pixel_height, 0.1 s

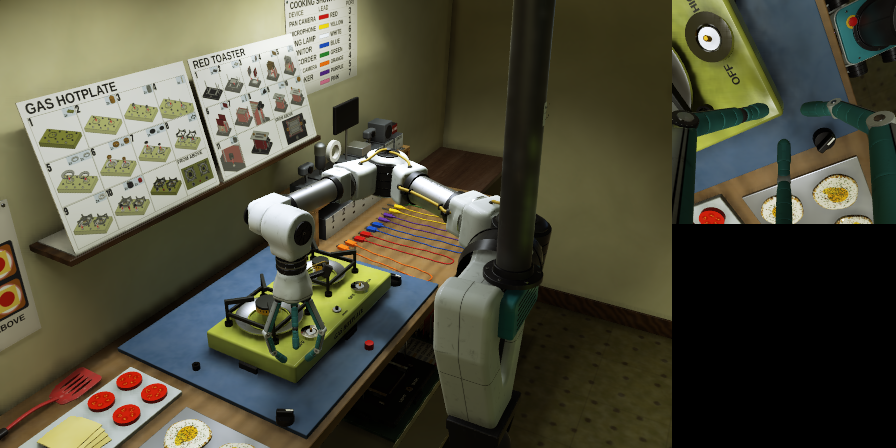R -92 808 1036, 0 100 0, 7 0 -100, 41, tips 0 -25 200, 24 13 199, -24 14 200. Base. Camera 914, 0 44 90, 100 1 0

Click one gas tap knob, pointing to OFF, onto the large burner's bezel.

R286375102500509500492t500504500i496498500m504498500 B500500500
